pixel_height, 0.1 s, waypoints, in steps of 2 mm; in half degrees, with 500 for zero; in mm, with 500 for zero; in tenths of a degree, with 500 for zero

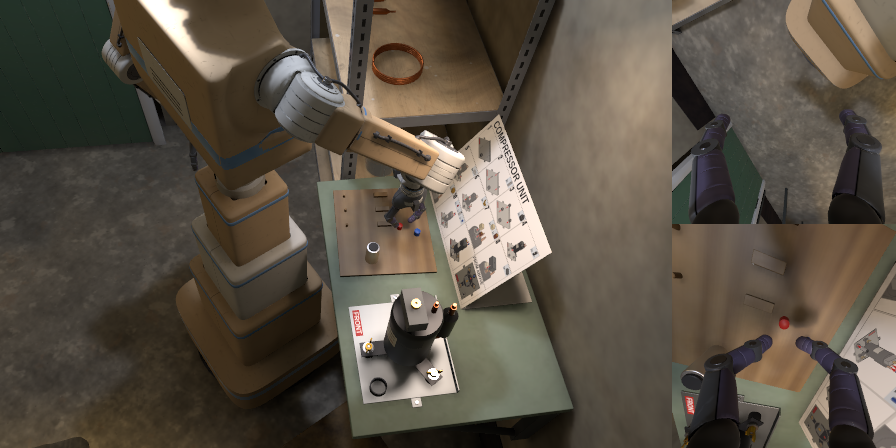R 234 1321 875, 0 100 0, 93 0 36, 27, tips 0 -22 146, 0 21 146. L -376 1454 1228, 2 100 9, -13 9 -99, 126, tips 0 74 146, 0 -73 147. Base. Camera 2181, 3 84 55, 100 -4 0

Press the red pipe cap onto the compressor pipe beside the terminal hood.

R400219426500497499501t500500500i500501500 L200147363500500500500t500501500i500500500 B500500500
